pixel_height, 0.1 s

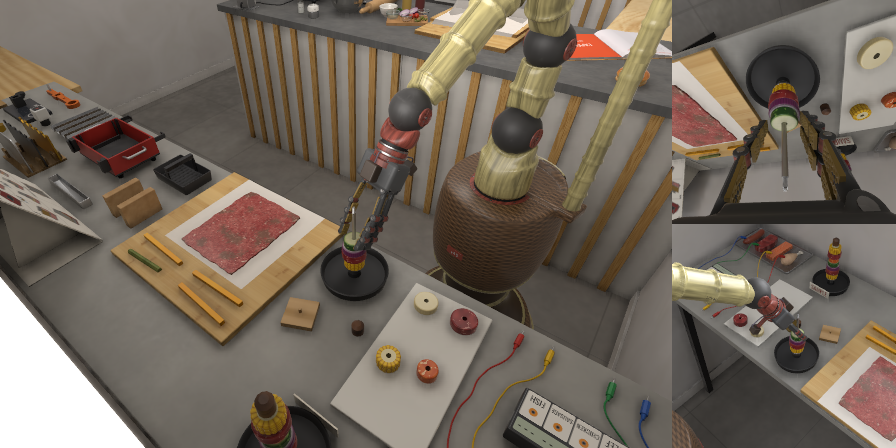R 18 618 636, -40 86 -32, 63 0 -78, 53. Base. Camera 759, -3 68 73, 100 4 0

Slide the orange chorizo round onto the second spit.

R356231143500500500500 B500500500
